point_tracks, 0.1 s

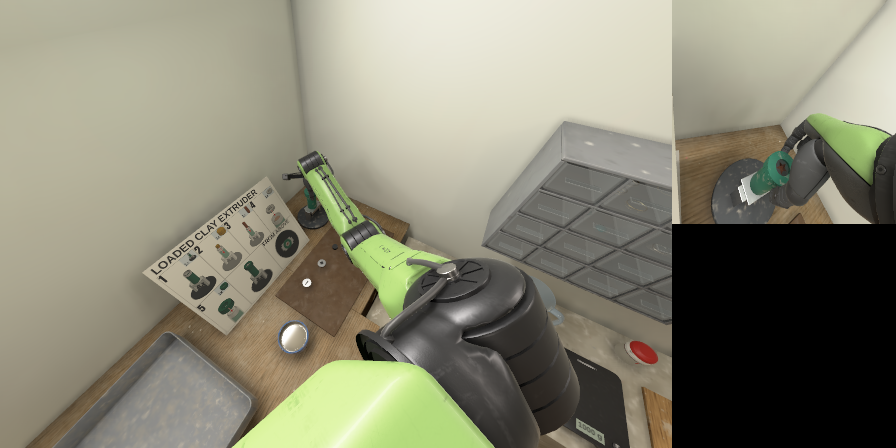R -97 -128 866, 0 62 78, -12 -78 62, 33, tips 12 13 124, 18 77 125, 6 45 69, -10 42 62. Base. Head -38 52. Camera 754, 0 -62 -78
0: (307.0, 164.2, 0.773)
1: (310.2, 194.7, 0.850)
2: (309.5, 185.3, 0.883)
3: (0.012, 0.013, 0.124)
4: (0.018, 0.077, 0.125)
5: (0.006, 0.045, 0.069)
6: (-0.010, 0.042, 0.062)
base: (0.000, 0.000, 0.000)
head: (-0.666, 0.900)

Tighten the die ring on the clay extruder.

0: (307.0, 164.2, 0.773)
1: (310.2, 193.8, 0.853)
2: (309.7, 186.2, 0.880)
3: (-0.007, 0.021, 0.124)
4: (0.036, 0.070, 0.125)
